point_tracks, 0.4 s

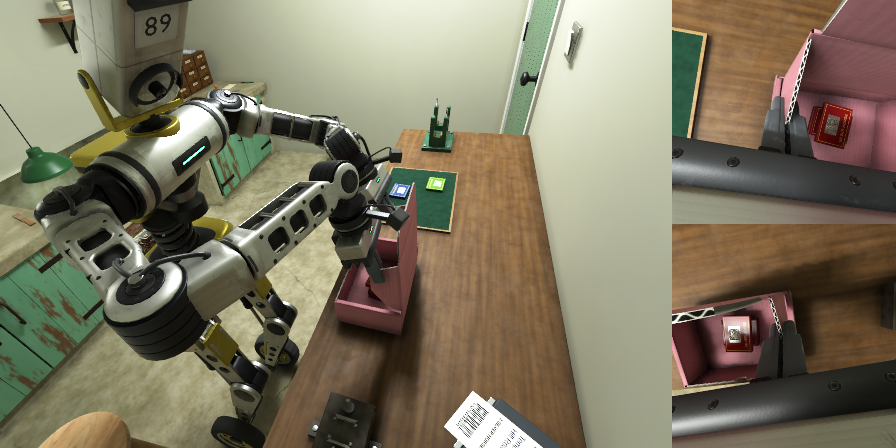R 78 94 626, 39 77 51, -27 62 -73, 2. L 138 -11 789, 60 74 32, -39 61 -69, 2. Camera 639, -9 -77 -63
0: (353.9, 224.1, 0.565)
1: (378.4, 269.5, 0.634)
2: (376.4, 278.1, 0.618)
10: (365.3, 178.2, 0.750)
11: (393.3, 221.3, 0.781)
12: (395.8, 215.6, 0.796)

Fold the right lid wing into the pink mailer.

0: (330.9, 227.8, 0.605)
1: (368.7, 270.5, 0.654)
2: (365.0, 278.1, 0.640)
10: (348.5, 193.5, 0.771)
11: (386.8, 227.5, 0.791)
12: (387.9, 222.3, 0.806)
